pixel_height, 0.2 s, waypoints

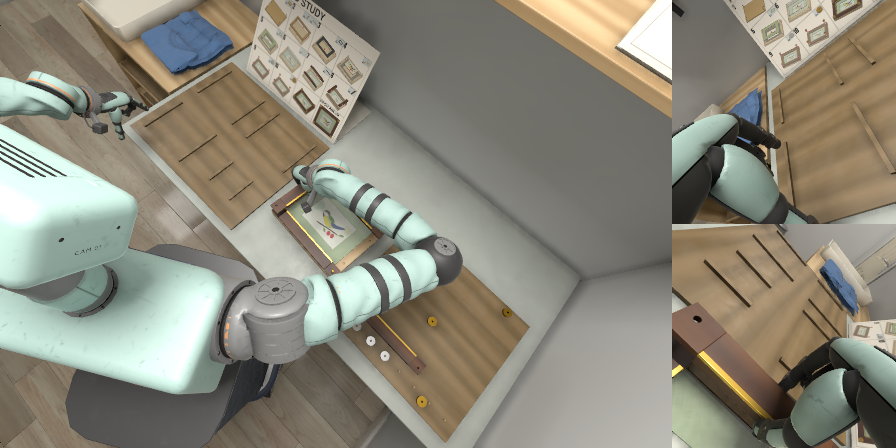R -25 806 412, 2 100 1, -66 1 75, 17, tips 13 18 104, 13 58 105, 6 38 53. L -462 711 532, 0 100 0, -40 0 -91, 60, tips 13 10 103, 13 -89 104, 5 -36 62. Base. Camera 871, 8 93 35, 100 -8 0

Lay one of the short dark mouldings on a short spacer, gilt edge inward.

R302187063500500500485t502512497i502488497m500500500 L133121160500500500501t501500500i500500500m500500500 B500500500
